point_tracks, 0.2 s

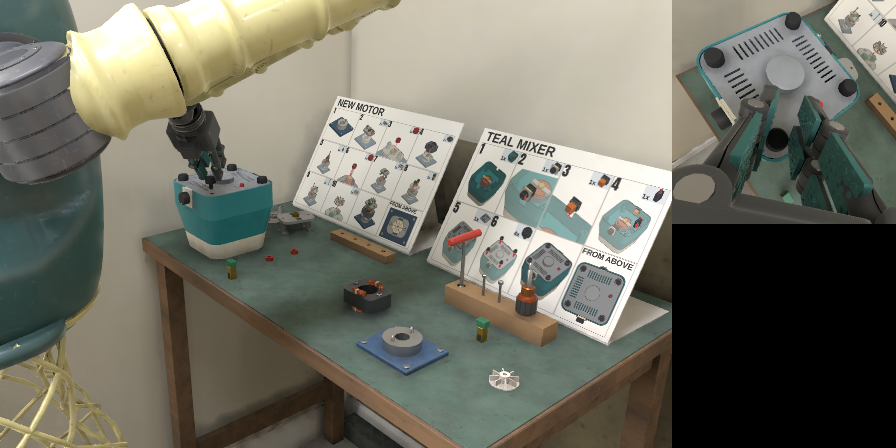R -248 -116 1374, 11 47 88, 98 7 -16, 21. Camera 1383, 0 -94 -35
0: (192.3, 128.6, 1.269)
1: (200.3, 163.7, 1.377)
2: (219.9, 164.8, 1.371)

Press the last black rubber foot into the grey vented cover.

0: (193.1, 130.5, 1.271)
1: (203.1, 165.5, 1.379)
2: (218.4, 166.4, 1.373)
